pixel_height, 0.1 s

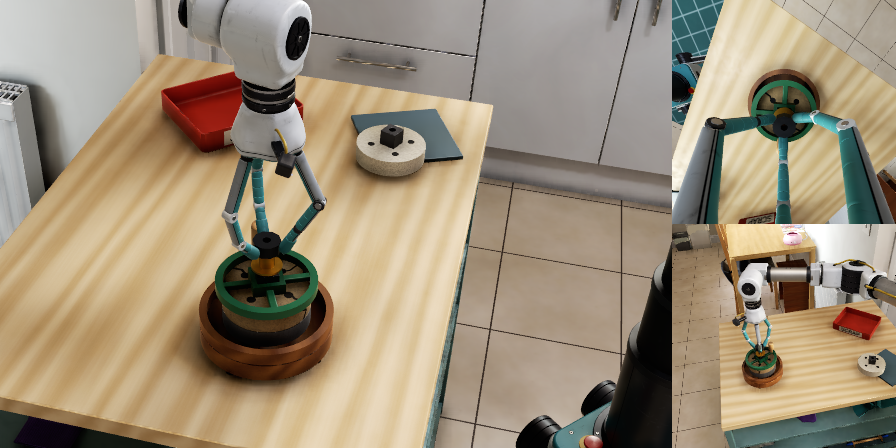R -51 772 974, -1 100 0, -97 -1 23, 29, tips 0 -21 198, 18 10 199, -19 10 199. Base. Camera 932, 3 60 80, 100 -4 0

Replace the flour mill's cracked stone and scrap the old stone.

R266239164500417500485t500517494i476486490m527489489 B500500500
